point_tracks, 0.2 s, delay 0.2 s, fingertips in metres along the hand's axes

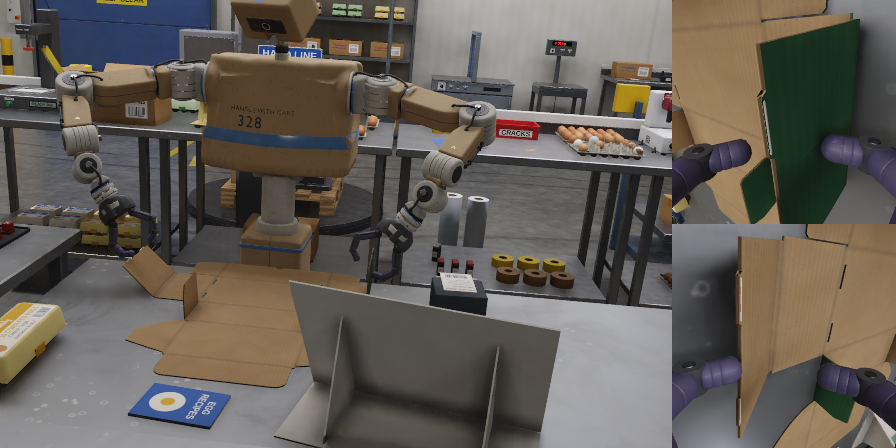R -473 60 1737, 56 82 11, 82 -53 -20, 47, tips 0 -35 134, 0 28 130. L 64 106 1691, -66 72 22, 75 66 6, 43, tips 0 32 132, 0 -28 131. Base. Camera 693, 6 -95 -30
0: (114.0, 206.9, 1.724)
1: (132.3, 254.2, 1.744)
2: (153.2, 240.1, 1.730)
3 thumb: (0.000, -0.035, 0.134)
4 index: (0.000, 0.028, 0.130)
10: (395.7, 231.6, 1.664)
11: (371.5, 276.1, 1.693)
12: (351.9, 258.8, 1.689)
13 thumb: (0.000, 0.032, 0.132)
14 index: (0.000, -0.028, 0.131)
base: (0.000, 0.000, 0.000)

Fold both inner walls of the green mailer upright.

0: (114.6, 207.4, 1.724)
1: (134.0, 254.1, 1.744)
2: (153.4, 240.8, 1.731)
3 thumb: (0.000, -0.031, 0.132)
10: (395.5, 231.7, 1.664)
11: (370.7, 275.7, 1.693)
12: (352.2, 259.3, 1.689)
13 thumb: (0.000, 0.028, 0.130)
